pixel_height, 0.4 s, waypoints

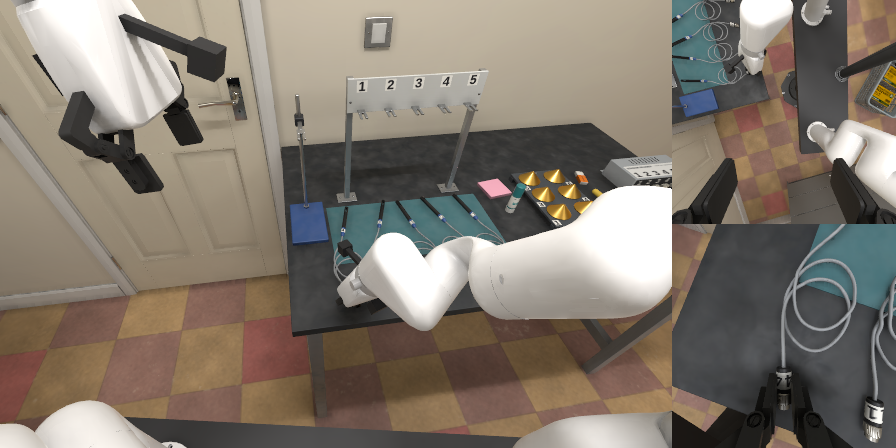R 46 651 417, -17 93 32, 88 1 47, 15. L -184 205 310, 22 97 -7, -11 -5 -99, 89. Camera 689, 0 71 71, 100 0 0

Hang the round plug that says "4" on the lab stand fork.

R351274114497541528486
